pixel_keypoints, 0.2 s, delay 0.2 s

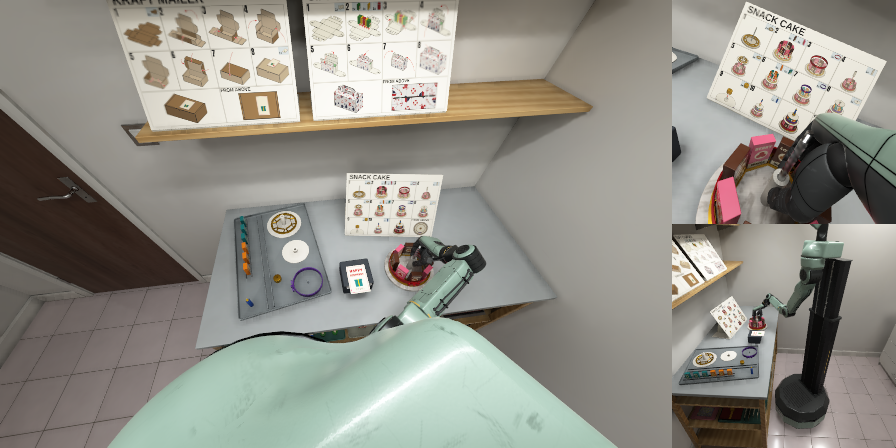R 322 140 916, -26 59 77, 2 -79 62, 12, tips 20 34 149, 21 77 150, 8 55 76, -14 52 67. Base. Head -43 52. Camera 1702, 0 -62 -79

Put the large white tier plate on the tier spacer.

R594527500578557496576542504t500496500i499503500m499501510r500497511 B500500500
